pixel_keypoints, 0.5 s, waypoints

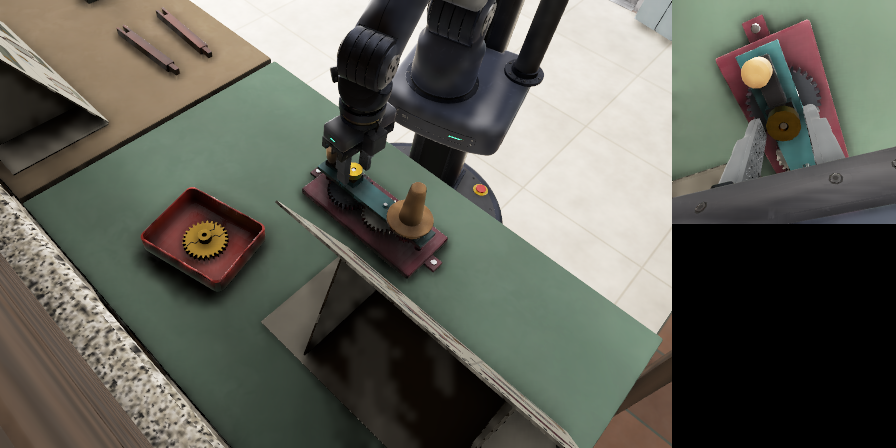R 31 -92 904, -6 58 82, 75 -51 42, 38. Base. Camera 761, 6 -58 -81

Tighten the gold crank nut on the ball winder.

R524338502 B500500500
